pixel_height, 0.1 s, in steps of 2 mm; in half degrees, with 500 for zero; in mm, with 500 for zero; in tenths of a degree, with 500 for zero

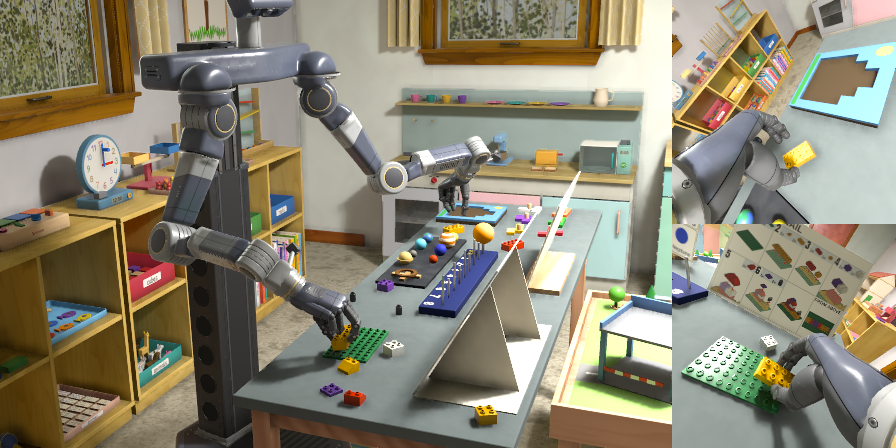R -6 656 1506, 28 95 16, 91 -21 -36, 26, tips 16 26 124, 24 67 125, 7 67 125, -10 43 55, -22 42 51. L 365 626 2392, 4 100 3, 50 1 -86, 46, tips 15 -16 124, 24 -77 125, 6 -77 125, -10 -40 66, -21 -39 59. Base. Camera 1444, -1 27 96, 100 3 0

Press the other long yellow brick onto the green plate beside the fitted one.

R340337391500501501485t503522493i499488496m499489496r500500500l501499500 L456209409500500500499t500500500i500500500m500500500r500500500l500500500 B500500500
